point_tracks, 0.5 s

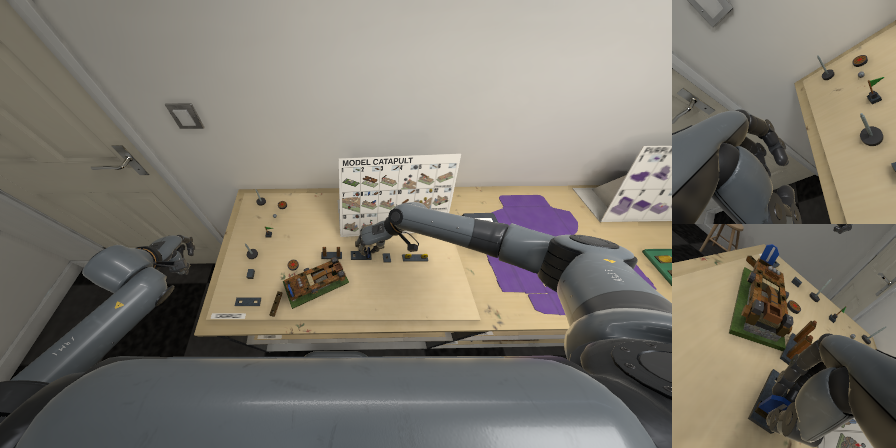R 118 95 804, 0 56 83, -100 -1 0, 14, tips 17 31 124, 25 62 125, 6 62 125, -13 40 67. L -421 105 641, 0 56 83, 27 80 -54, 10, tips 17 -28 108, 26 -65 109, 6 -44 75, -13 -40 66. Base. Head 0 56. Camera 773, 0 -56 -83
0: (372.8, 231.7, 0.704)
1: (372.8, 249.5, 0.804)
2: (363.2, 249.5, 0.804)
3: (0.017, 0.031, 0.124)
4: (0.025, 0.062, 0.125)
5: (0.006, 0.062, 0.125)
6: (-0.013, 0.040, 0.067)
10: (160.7, 238.7, 0.541)
11: (187.2, 264.6, 0.632)
12: (188.1, 255.2, 0.649)
13: (0.017, -0.028, 0.108)
14: (0.026, -0.065, 0.109)
15: (0.006, -0.044, 0.075)
16: (-0.013, -0.040, 0.066)
base: (0.000, 0.000, 0.000)
head: (-0.001, 0.976)

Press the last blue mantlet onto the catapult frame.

0: (372.8, 232.0, 0.706)
1: (370.9, 249.8, 0.805)
2: (365.0, 249.7, 0.805)
3: (0.017, 0.038, 0.124)
4: (0.024, 0.056, 0.125)
5: (0.006, 0.056, 0.125)
6: (-0.013, 0.040, 0.066)
10: (160.4, 238.8, 0.541)
11: (186.9, 264.8, 0.632)
12: (187.9, 255.3, 0.648)
13: (0.017, -0.027, 0.108)
15: (0.006, -0.043, 0.074)
16: (-0.013, -0.041, 0.067)
